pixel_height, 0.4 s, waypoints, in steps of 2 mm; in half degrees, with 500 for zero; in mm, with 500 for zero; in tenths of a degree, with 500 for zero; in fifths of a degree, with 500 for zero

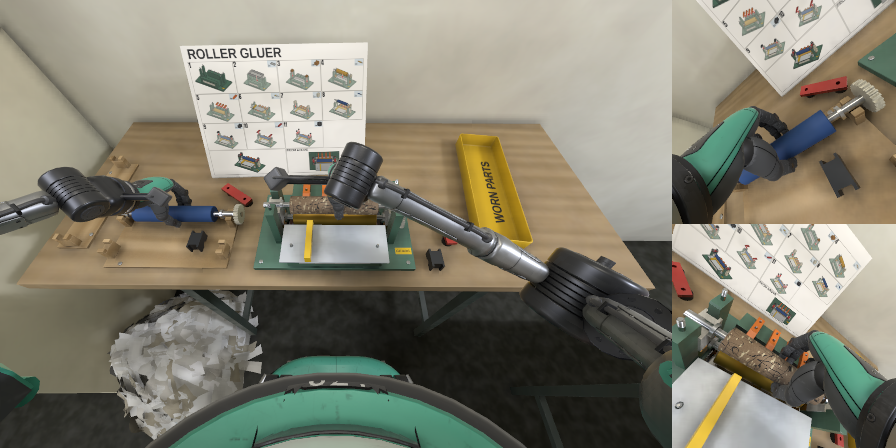R 6 420 324, 0 100 1, 1 -1 100, 32, tips 15 24 124, 24 70 125, 6 70 125, -10 41 65, -21 39 59. L -364 480 344, 0 100 0, -1 0 -100, 33, tips 15 -24 125, 24 -72 126, 6 -72 126, -10 -40 66, -22 -39 60. Base. Head 0 50. Camera 1299, 0 83 55, 100 0 0

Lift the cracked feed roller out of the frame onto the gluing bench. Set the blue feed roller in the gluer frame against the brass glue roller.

R338204440500500500484t503532488i498483495m499482493r500500496l501500496 L179213409500500500482t503468488i498520495m499518493r500500495l502500495 B500500500
